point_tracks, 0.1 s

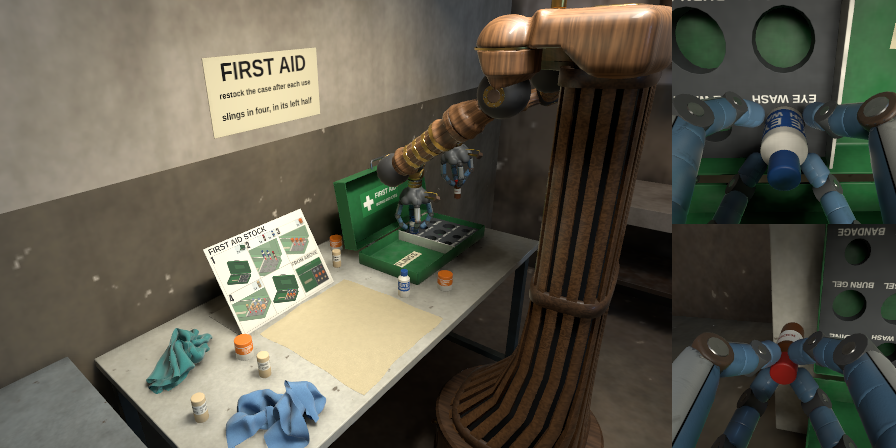R 542 -188 2035, 19 83 52, -98 19 5, 18, tips 0 -18 178, 19 0 178, 0 20 178, -19 0 178. L 340 5 1991, 5 92 40, 3 39 -92, 54, tips 0 37 179, 37 0 179, 0 -37 179, -36 0 179. Base. Camera 1678, -5 -92 -40
0: (455.3, 156.2, 1.972)
1: (461.0, 179.8, 2.034)
2: (452.5, 181.5, 2.036)
3: (0.000, -0.018, 0.178)
4: (0.019, 0.000, 0.178)
5: (0.000, 0.020, 0.178)
6: (-0.019, 0.000, 0.178)
10: (413.5, 198.4, 1.943)
11: (414.7, 227.7, 1.957)
12: (411.5, 220.9, 2.025)
13: (0.000, 0.037, 0.179)
14: (0.037, 0.000, 0.179)
15: (0.000, -0.037, 0.179)
16: (-0.036, 0.000, 0.179)
base: (0.000, 0.000, 0.000)

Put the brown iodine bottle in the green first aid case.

0: (455.3, 156.2, 1.972)
1: (459.3, 180.1, 2.034)
2: (454.2, 181.2, 2.035)
3: (0.000, -0.006, 0.171)
4: (0.003, -0.002, 0.169)
5: (0.000, 0.003, 0.169)
6: (-0.005, 0.000, 0.171)
10: (413.5, 195.4, 1.938)
11: (414.7, 224.7, 1.952)
12: (411.5, 218.1, 2.020)
15: (0.000, -0.038, 0.179)
16: (-0.037, 0.000, 0.179)
